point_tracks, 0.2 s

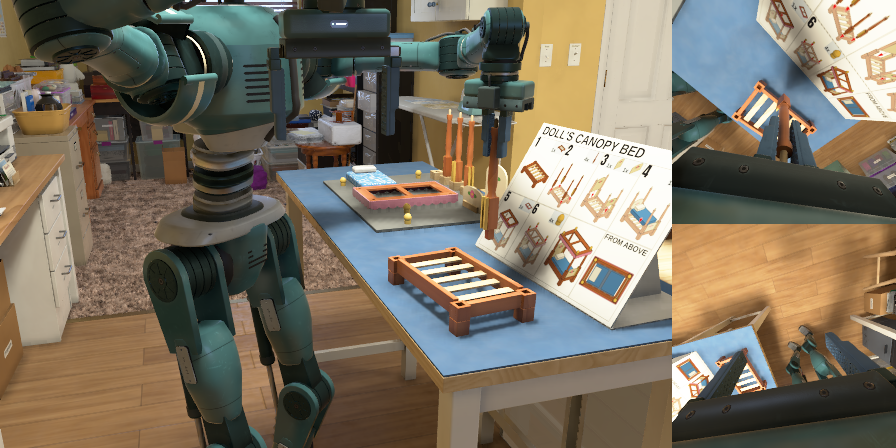R -1 -108 678, 1 95 30, -98 8 -21, 110. L 282 -131 1093, 2 95 31, 76 19 -63, 16. Base. Camera 462, -1 -95 -30
0: (332.9, 9.5, 0.642)
1: (390.7, 122.4, 0.691)
2: (275.3, 127.5, 0.664)
10: (498.2, 79.9, 1.056)
11: (503.3, 150.2, 1.082)
12: (484.6, 147.9, 1.105)
base: (0.000, 0.000, 0.000)

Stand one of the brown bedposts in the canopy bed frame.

0: (332.6, 9.4, 0.642)
1: (390.5, 122.3, 0.691)
2: (275.1, 127.5, 0.664)
10: (510.9, 84.8, 1.007)
11: (512.0, 157.8, 1.037)
12: (500.7, 156.4, 1.050)
